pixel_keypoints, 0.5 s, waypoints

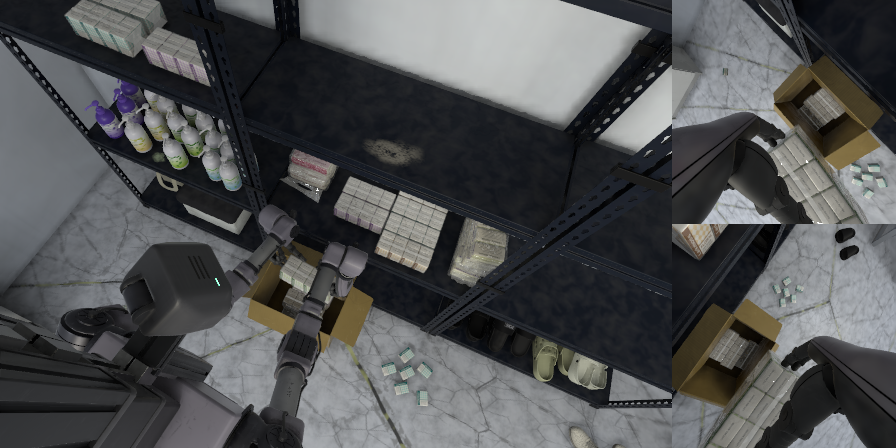R -28 197 1406, -73 9 67, 50 74 45, 96, tips 15 -12 123, 25 98 126, 5 106 125, -11 40 66, -27 37 59. L -154 132 1431, 57 73 38, 68 -16 -71, 96, tips 15 12 123, 26 -108 123, 5 -106 125, -11 -40 66, -27 -38 59. Base. Camera 2152, 3 -42 -91

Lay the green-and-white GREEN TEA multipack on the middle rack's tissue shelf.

R517581500483564499499597500t500500500i499494501m500499501r500500501l500500500 L436517500467550500448555500t500500500i500497498m500507501r500501501l500500500 B630500500
